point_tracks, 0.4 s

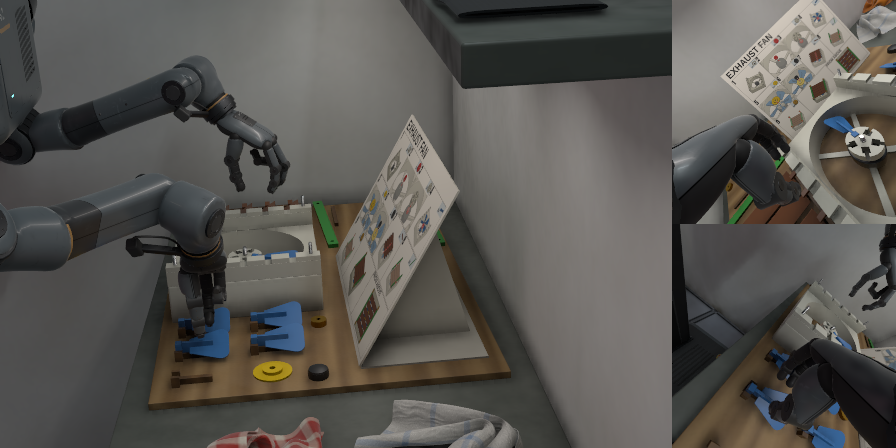R -206 149 1533, 7 97 25, -7 -24 97, 31, tips 17 23 123, 26 71 124, 6 71 125, -13 40 67. L -145 -73 1835, 6 93 36, -98 -2 20, 43, tips 17 -17 124, 26 -77 125, 6 -77 124, -13 -40 67. Base. Camera 741, -5 -93 -36
0: (191.8, 245.3, 1.503)
1: (198.7, 326.7, 1.508)
2: (200.7, 315.6, 1.557)
3: (0.017, 0.023, 0.123)
4: (0.026, 0.071, 0.124)
5: (0.006, 0.071, 0.125)
6: (-0.013, 0.040, 0.067)
10: (249.6, 119.0, 1.791)
11: (238.8, 182.6, 1.841)
12: (272.4, 182.9, 1.828)
13: (0.017, -0.017, 0.124)
14: (0.026, -0.077, 0.125)
15: (0.006, -0.077, 0.124)
16: (-0.013, -0.040, 0.067)
base: (0.000, 0.000, 0.000)

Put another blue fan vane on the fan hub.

0: (194.5, 260.5, 1.511)
1: (200.9, 341.5, 1.515)
2: (202.8, 330.1, 1.564)
5: (0.006, 0.070, 0.125)
6: (-0.013, 0.041, 0.067)
10: (249.5, 119.0, 1.791)
11: (238.7, 182.6, 1.841)
12: (272.4, 182.8, 1.828)
13: (0.016, -0.017, 0.123)
14: (0.026, -0.077, 0.124)
